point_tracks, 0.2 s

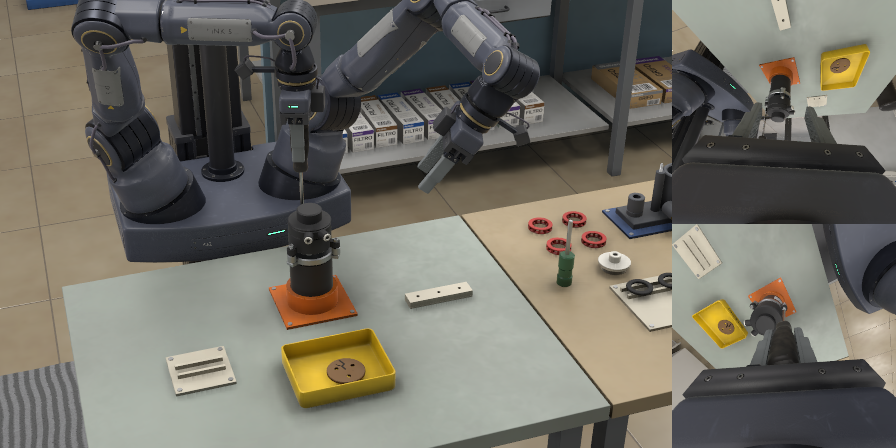R -62 -126 1862, 2 86 52, 7 -52 85, 29. L 151 -82 1816, -55 70 45, -5 52 -85, 61. Base. Camera 1146, -2 -85 -52
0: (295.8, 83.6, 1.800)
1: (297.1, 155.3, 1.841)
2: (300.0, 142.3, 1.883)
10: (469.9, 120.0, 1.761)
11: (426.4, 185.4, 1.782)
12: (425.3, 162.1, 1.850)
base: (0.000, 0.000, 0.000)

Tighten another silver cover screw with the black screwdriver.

0: (295.7, 83.5, 1.799)
1: (302.8, 153.3, 1.846)
2: (294.5, 143.9, 1.876)
10: (469.9, 120.2, 1.761)
11: (426.4, 185.6, 1.781)
12: (425.3, 162.3, 1.850)
